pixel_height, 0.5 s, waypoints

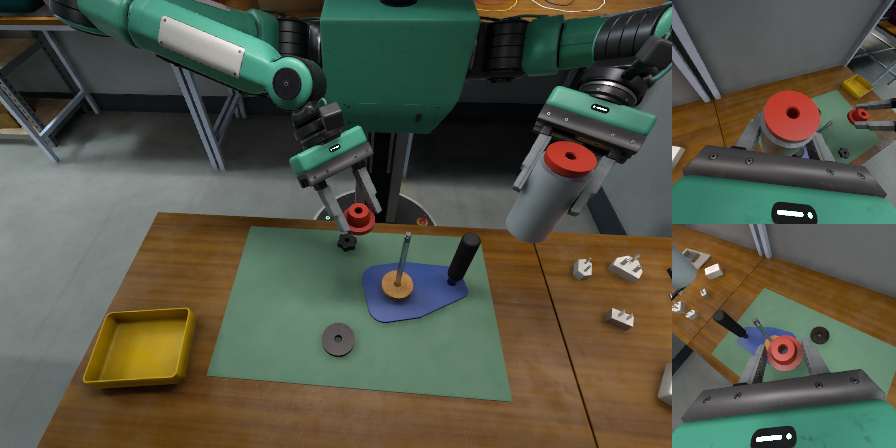R 22 421 348, 41 72 -57, -81 0 -58, 50. L 256 332 304, -50 57 -65, -79 0 61, 58. Base. Camera 621, -2 79 62, 100 3 0

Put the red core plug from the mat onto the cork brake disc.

R388200216500501501488 L548192290500499500494 B500500500
